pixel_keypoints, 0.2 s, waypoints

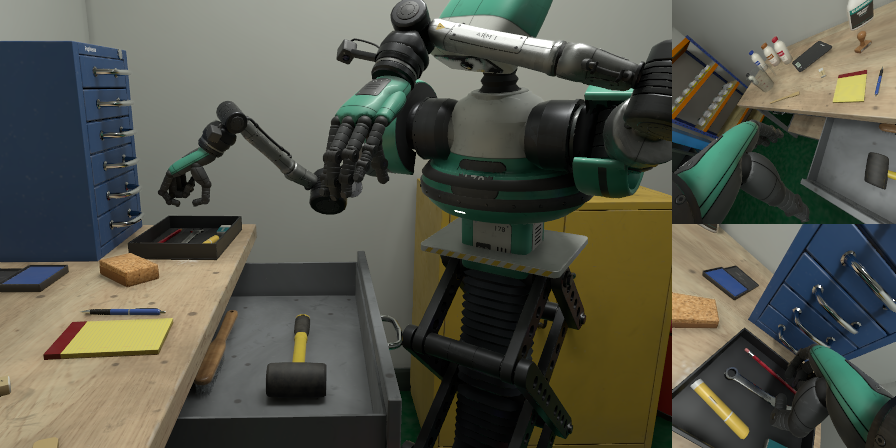R -326 -35 1194, 0 97 25, -100 0 -1, 13, tips 17 27 106, 17 67 108, 7 43 75, -10 40 66, -21 39 60. L 29 -56 714, 0 97 25, 63 -19 75, 96, tips 15 12 123, 21 -106 124, 4 -106 125, -13 -107 122, -28 -104 102. Camera 493, 0 -97 -25

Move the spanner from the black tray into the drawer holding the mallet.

R347403504361484504343484504t500500500i500500500m499500500r500500500l500500500 L521294500
